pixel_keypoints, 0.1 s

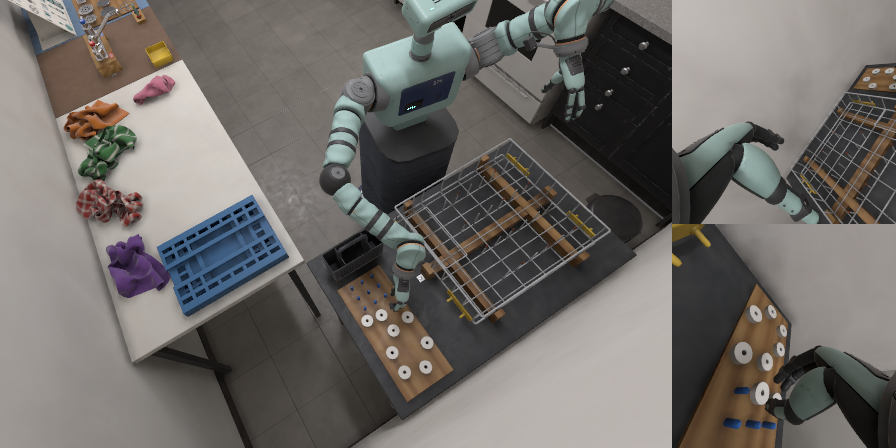R 177 232 1154, -26 43 86, 2 90 -44, 19, tips 12 24 104, 20 55 105, 5 55 105. L 539 -295 912, 10 44 89, -35 -82 45, 81, tips 13 10 103, 18 -89 104, 3 -90 105. Base. Camera 2101, -10 -44 -89

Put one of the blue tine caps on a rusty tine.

R571597512554601513557625509t500499500i500500500m500500500 L742258500706298500731340500 B500500500
